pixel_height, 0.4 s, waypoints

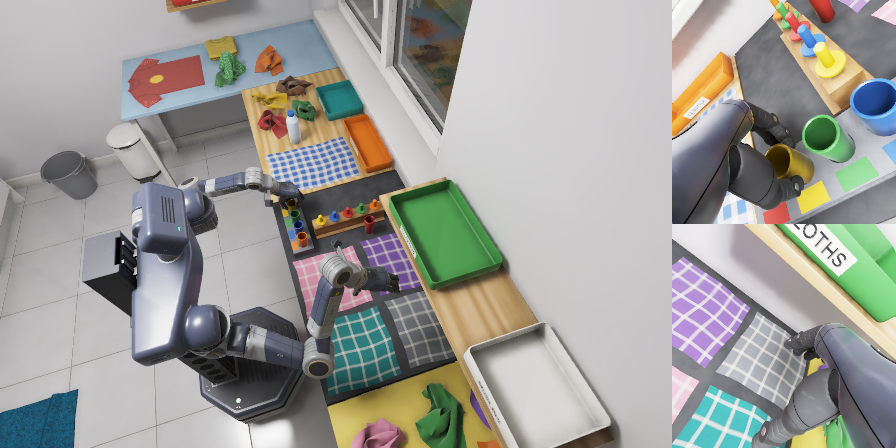R 54 1065 496, 0 100 0, 96 0 29, 96, tips 15 -12 123, 21 106 124, 4 106 125, -13 107 122, -28 104 102. L -253 1258 964, -1 100 3, -96 0 -29, 31, tips 15 -21 124, 24 -65 125, 6 -69 125, -10 -43 56, -22 -42 51. Base. Camera 1338, -5 82 57, 100 6 0

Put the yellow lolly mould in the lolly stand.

R373286273 L292205077500500500503t500502500i500498500m500498500r500500500l501501500 B500500500
